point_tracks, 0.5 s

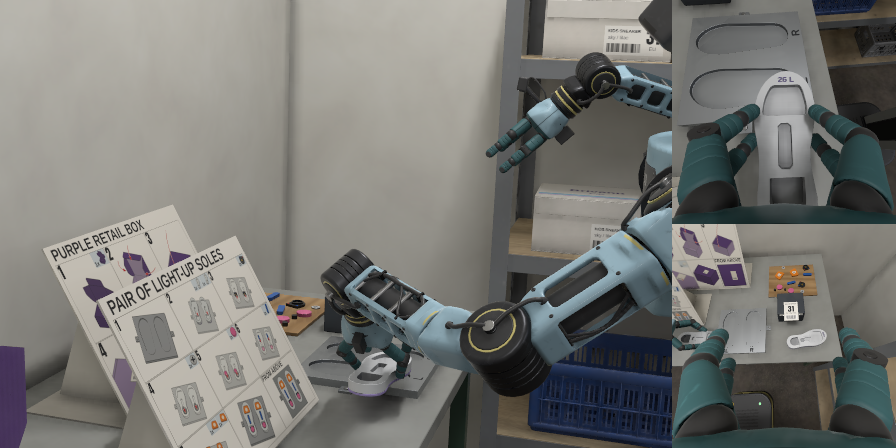R 316 -127 1815, -70 63 34, 32 -15 93, 112, tips 19 -66 131, 19 66 131, -19 66 131, -19 -66 131. L 75 220 1584, 24 63 73, 92 10 -39, 50, tips 19 33 131, 19 -33 131, -19 -36 131, -19 37 131. Base. Camera 592, 3 -98 -19
0: (553.5, 112.0, 1.774)
1: (498.1, 158.0, 1.753)
2: (509.3, 152.1, 1.876)
3: (0.019, -0.066, 0.131)
4: (0.019, 0.066, 0.131)
5: (-0.019, 0.066, 0.131)
6: (-0.019, -0.066, 0.131)
10: (364.5, 316.3, 1.496)
11: (400.6, 361.1, 1.570)
12: (360.9, 354.4, 1.598)
13: (0.019, 0.033, 0.131)
14: (0.019, -0.033, 0.131)
15: (-0.019, -0.036, 0.131)
16: (-0.019, 0.037, 0.131)
base: (0.000, 0.000, 0.000)

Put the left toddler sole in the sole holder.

0: (553.5, 112.0, 1.774)
1: (498.0, 158.0, 1.753)
2: (509.2, 152.1, 1.876)
10: (377.6, 313.1, 1.515)
11: (394.4, 352.5, 1.611)
12: (352.2, 351.5, 1.610)
14: (0.019, -0.034, 0.131)
15: (-0.019, 0.005, 0.117)
16: (-0.019, -0.005, 0.117)
